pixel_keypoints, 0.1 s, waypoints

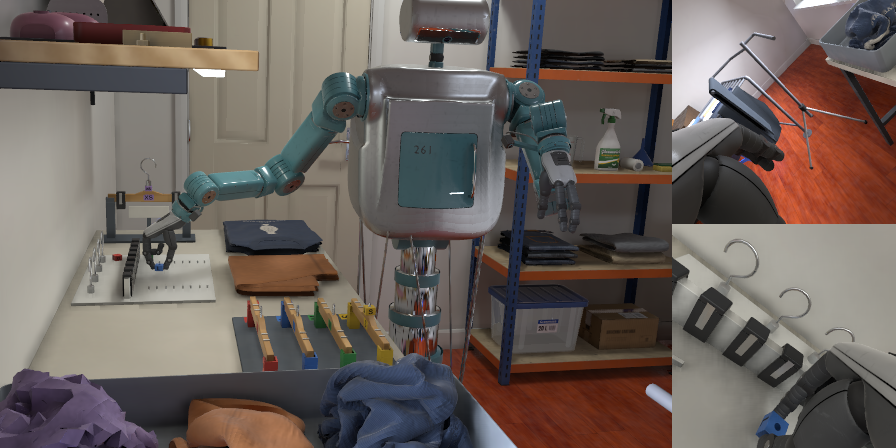R -448 102 1860, -4 98 21, -100 -4 0, 7, tips 15 30 124, 15 61 125, 7 43 72. L 436 -9 1474, -4 98 21, -15 -21 96, 96, tips 15 12 123, 21 -106 124, 4 -106 125. Base. Camera 548, 4 -98 -21

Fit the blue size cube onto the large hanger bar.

R325461461330534461321533461t501507498i501494499m500500496 L721403499 B500500500
